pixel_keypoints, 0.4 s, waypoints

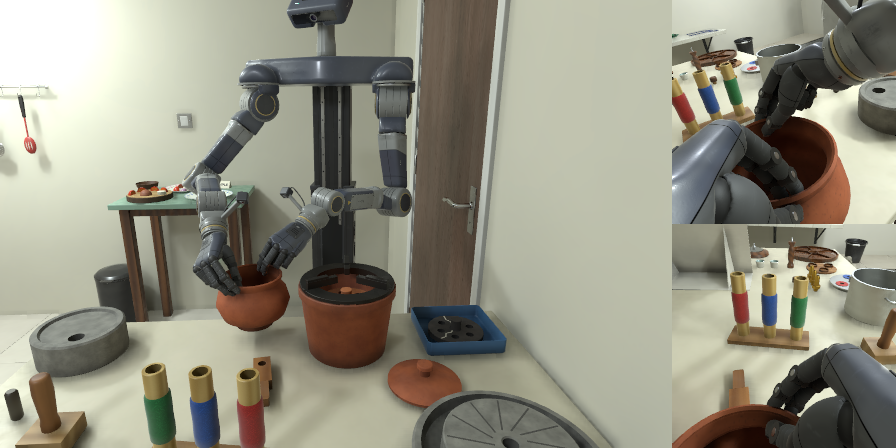R -220 140 890, 53 85 -1, -30 18 -94, 2, tips 16 38 124, 24 58 125, 7 53 125, -10 42 56, -22 42 51. L -176 109 1000, -53 82 21, 30 -6 95, 3, tips 14 -33 124, 23 -50 125, 6 -51 125, -10 -43 56, -22 -42 51. Base. Camera 1315, -1 -96 -28

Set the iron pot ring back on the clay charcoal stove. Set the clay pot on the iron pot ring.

R380431445412502444408504450t501517493i498489496m499493496r500500500l501499500 L464419452440483451437484457t503484495i498506497m499509495r500500500l500500500 B500500500
